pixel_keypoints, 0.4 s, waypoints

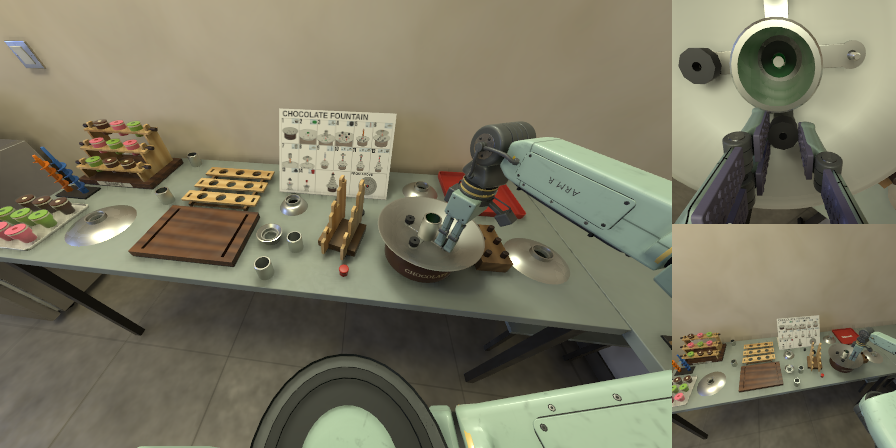R 283 37 557, 0 71 71, 81 -42 42, 23. Base. Camera 548, 0 -70 -71

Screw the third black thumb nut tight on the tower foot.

R633465499606530492619512507 B500500500
